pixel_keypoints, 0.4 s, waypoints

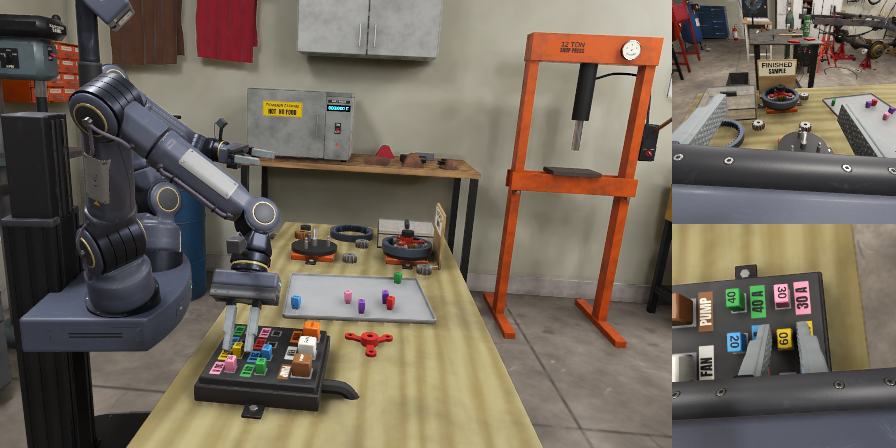R -161 199 849, -8 93 -37, -100 -6 6, 25. L -218 -198 1550, 96 18 -21, -25 29 -92, 110. Base. Camera 472, 5 -97 -25

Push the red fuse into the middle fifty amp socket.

R412563497415668497389665497 L391392500418406500435395500 B500500500
